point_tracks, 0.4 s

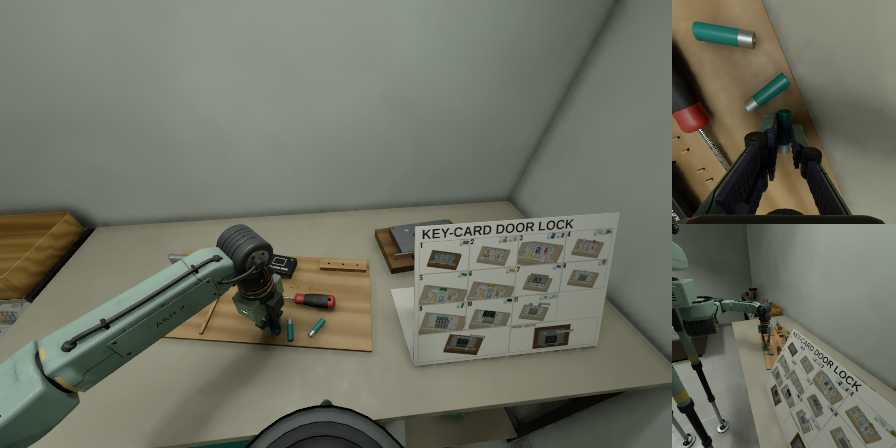R -150 228 590, 0 75 66, -47 58 -66, 13. Base. Camera 1354, 0 -75 -66
0: (258.7, 293.4, 0.511)
1: (273.4, 317.7, 0.601)
2: (263.9, 330.0, 0.579)
base: (0.000, 0.000, 0.000)

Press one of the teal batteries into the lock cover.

0: (257.9, 290.4, 0.504)
1: (271.9, 316.6, 0.592)
2: (264.2, 326.5, 0.575)
